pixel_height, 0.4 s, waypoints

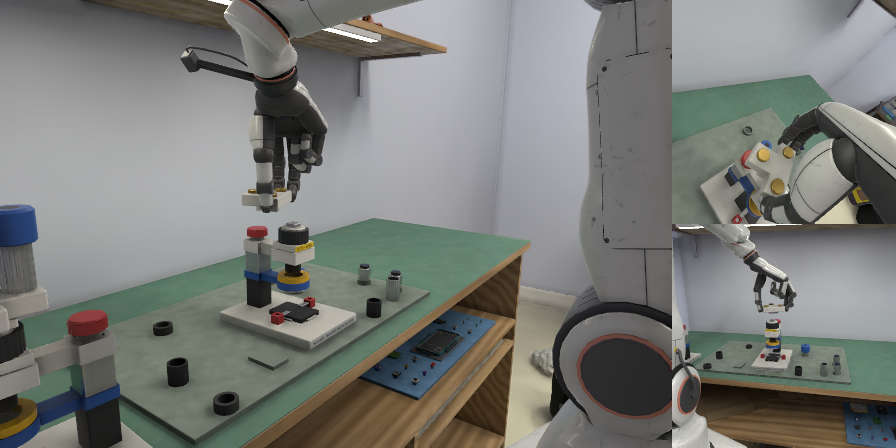R -101 121 804, -3 100 2, 17 -1 99, 82, tips 21 16 177, 34 119 178, 9 119 178, -15 61 80, -31 60 72. Base. Camera 359, 0 21 98, 100 -1 0

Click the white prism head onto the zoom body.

R291197236498535499485t502533495i498482499m499483497r500500500l501499500 B500500500
